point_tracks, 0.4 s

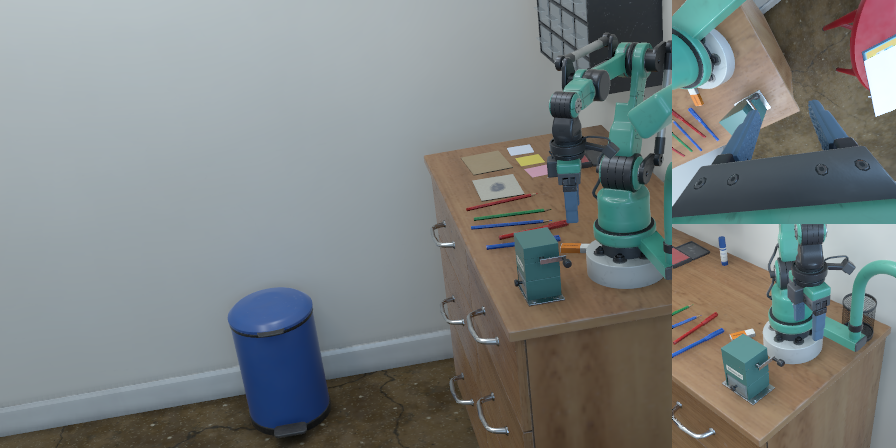R 390 -28 1616, 17 88 43, -24 47 -85, 52. Camera 1688, -15 -90 -40
0: (566.7, 138.7, 1.563)
1: (572.4, 196.1, 1.646)
2: (571.0, 215.9, 1.585)

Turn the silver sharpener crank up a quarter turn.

0: (551.1, 168.7, 1.633)
1: (570.8, 221.4, 1.703)
2: (550.1, 236.1, 1.681)
